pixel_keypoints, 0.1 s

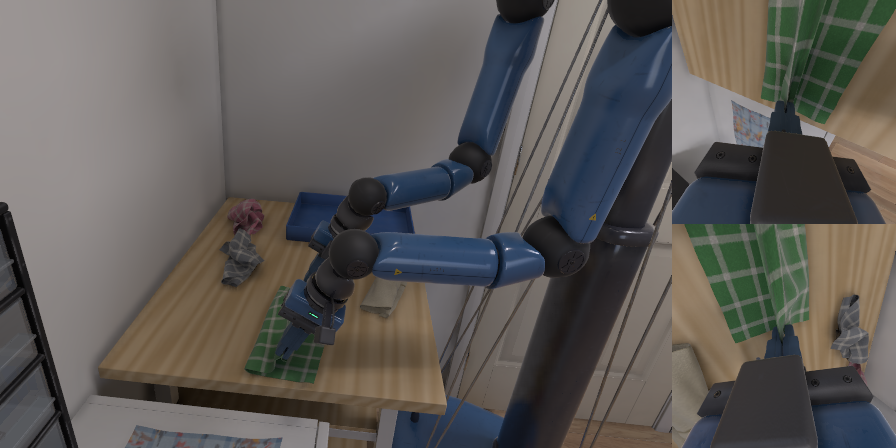R -52 116 960, -51 76 40, -85 -51 -13, 5. L -86 211 759, -51 75 43, 85 50 14, 2. Base. Camera 583, 6 -90 -44

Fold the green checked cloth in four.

R507522505484587504476582505 L489621504460695503451688504 B500500500
